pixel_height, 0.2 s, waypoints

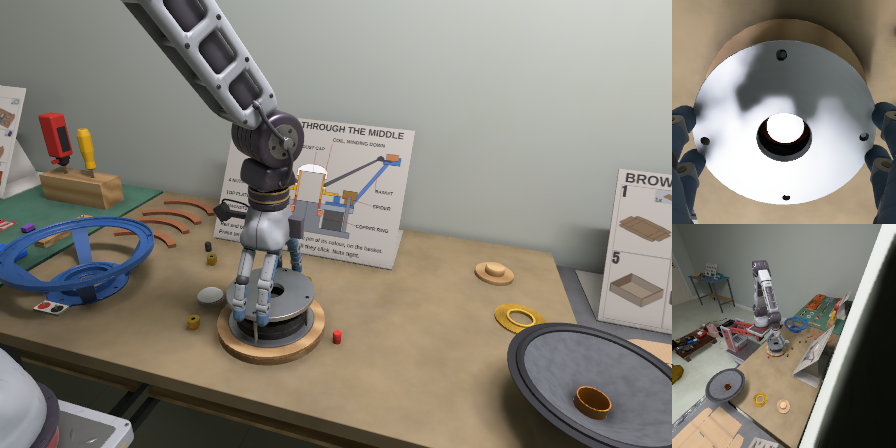R -88 409 573, -1 100 0, 26 1 96, 126, tips 19 -72 147, 18 73 146, -18 73 147, -18 -73 146. Base. Camera 488, 2 45 89, 100 -5 0

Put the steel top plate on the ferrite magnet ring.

R270290075500500500488t500518505i500470506m500471506r500530505 B500500500
